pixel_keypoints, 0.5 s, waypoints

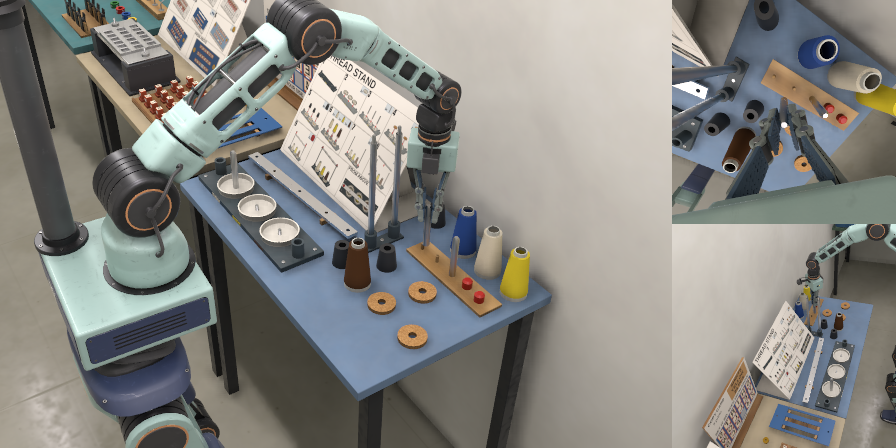R 192 -26 1664, 1 78 62, 98 12 -16, 13. Base. Camera 1151, 0 -79 -62

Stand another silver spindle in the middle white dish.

R540385485535461482543456491 B500500500
